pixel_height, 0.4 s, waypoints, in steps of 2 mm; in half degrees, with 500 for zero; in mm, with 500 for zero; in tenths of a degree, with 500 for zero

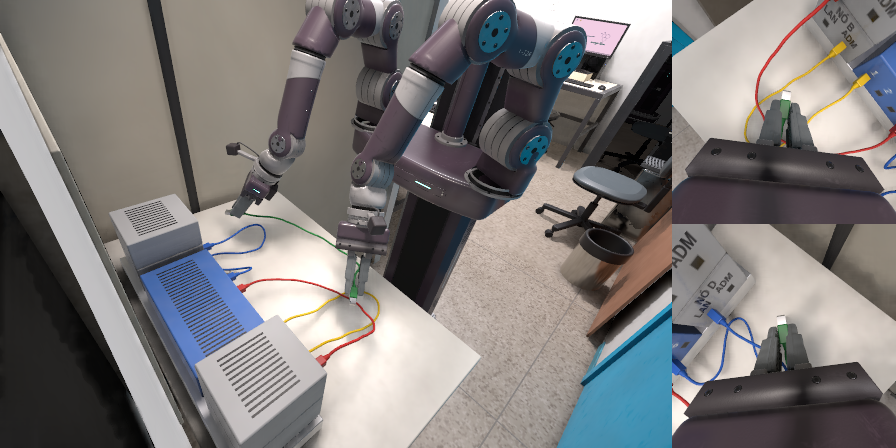R -195 492 657, -54 84 -2, -3 0 100, 13. L 87 472 412, -5 84 -54, -99 1 11, 13. Base. Camera 1377, 7 61 79, 99 -11 0

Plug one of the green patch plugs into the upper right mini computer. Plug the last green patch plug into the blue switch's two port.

R230208456500460500487 L310275465500542500487
